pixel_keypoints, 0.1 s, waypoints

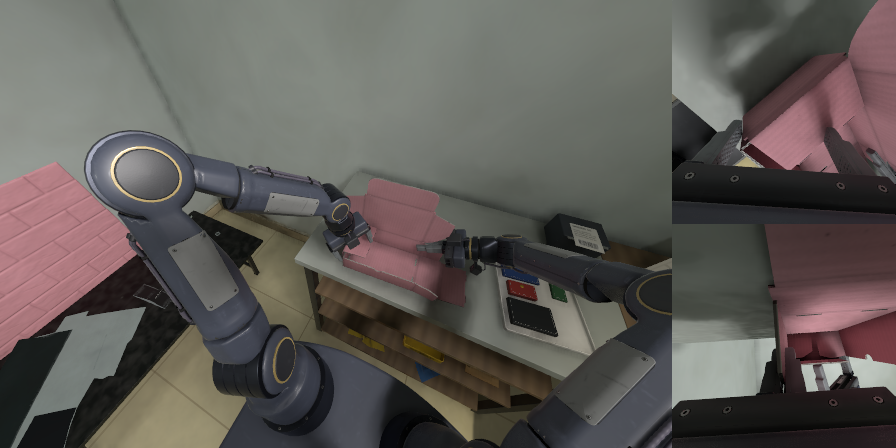R 266 69 701, -83 0 56, -40 69 -60, 2. L 55 71 671, 30 53 80, 85 -52 2, 95. Base. Camera 619, 0 -67 -75

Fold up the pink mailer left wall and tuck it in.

R627535500584529497583533505 L507501505533519503504546504 B500500500
